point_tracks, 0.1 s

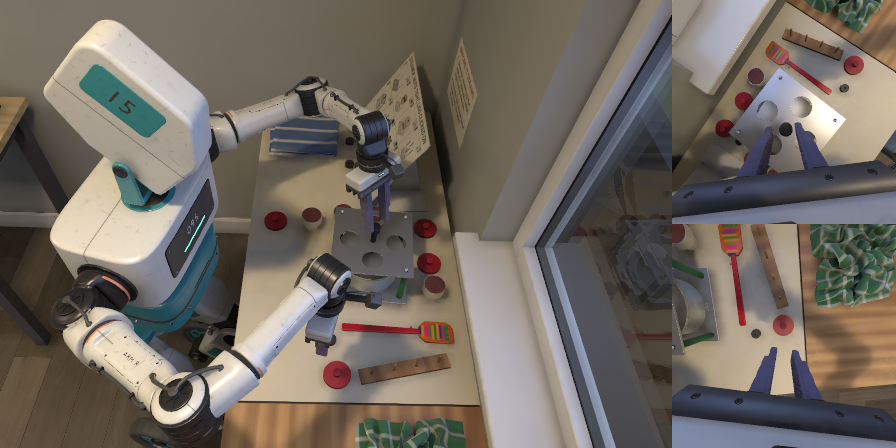R -25 248 1083, -5 62 78, -25 75 -61, 26. L 97 -7 1238, 10 73 67, -74 51 -44, 40. Base. Camera 1172, 5 -62 -78
0: (325.1, 314.0, 0.989)
1: (326.0, 332.1, 1.097)
2: (320.2, 351.7, 1.069)
10: (373.1, 180.3, 1.158)
11: (366.6, 226.3, 1.225)
12: (384.4, 213.6, 1.252)
base: (0.000, 0.000, 0.000)

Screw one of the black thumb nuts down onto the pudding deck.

0: (328.1, 310.0, 1.045)
1: (329.8, 324.1, 1.158)
2: (322.3, 349.9, 1.119)
10: (370.9, 161.2, 1.184)
11: (370.3, 208.4, 1.248)
12: (385.1, 194.3, 1.277)
